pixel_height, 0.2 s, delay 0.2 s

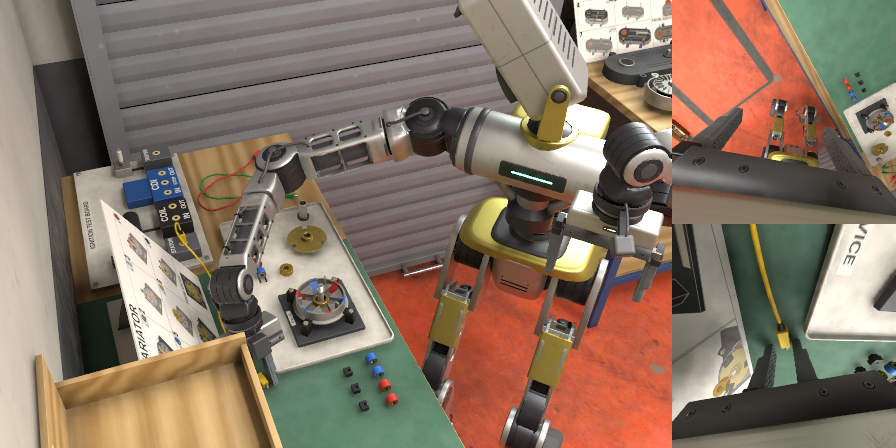R -126 1079 795, 24 93 -29, 78 0 63, 24. L 363 709 704, 0 100 0, -89 0 46, 110. Base. Camera 1096, 0 66 75, 100 0 0

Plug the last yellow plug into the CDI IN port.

R262378018500501500500
